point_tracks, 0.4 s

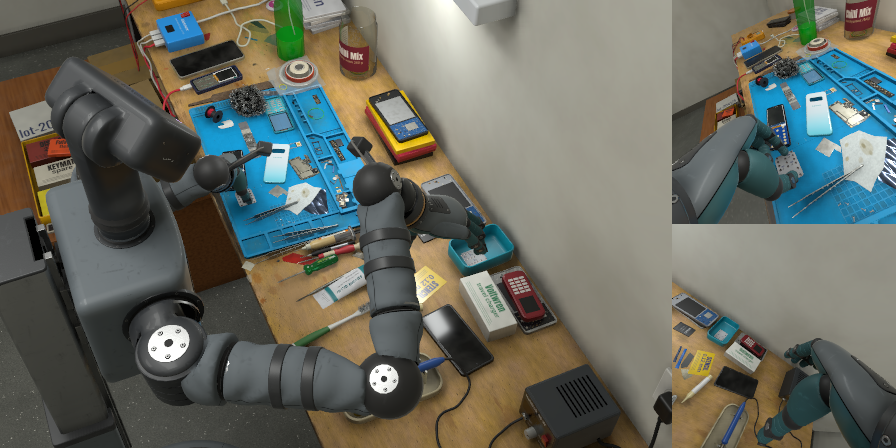R 146 36 1346, 1 65 76, 92 -30 24, 96, tips 15 -12 123, 21 106 124, 4 106 125, -13 107 122, -28 104 102. L -181 -64 1796, 31 54 78, 34 70 -62, 13, tips 15 -27 124, 15 -67 125, 7 -44 67, -10 -41 60, -22 -40 55. Camera 2121, -1 -65 -76
0: (439.0, 193.1, 1.254)
1: (397.7, 259.4, 1.332)
2: (467.5, 235.7, 1.359)
3: (0.015, -0.012, 0.123)
4: (0.021, 0.106, 0.124)
5: (0.004, 0.106, 0.125)
6: (-0.013, 0.107, 0.122)
7: (-0.028, 0.104, 0.102)
10: (219.6, 154.7, 1.703)
11: (246.4, 196.7, 1.786)
12: (241.8, 185.5, 1.807)
13: (0.015, -0.027, 0.124)
14: (0.015, -0.067, 0.125)
15: (0.007, -0.044, 0.067)
16: (-0.010, -0.041, 0.060)
17: (-0.022, -0.040, 0.055)

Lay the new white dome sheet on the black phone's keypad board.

0: (438.7, 192.9, 1.255)
1: (397.5, 259.1, 1.332)
2: (467.3, 235.4, 1.360)
10: (211.2, 134.3, 1.736)
11: (236.8, 176.5, 1.820)
12: (235.7, 169.5, 1.833)
13: (0.015, -0.032, 0.123)
14: (0.015, -0.062, 0.124)
17: (-0.021, -0.040, 0.055)
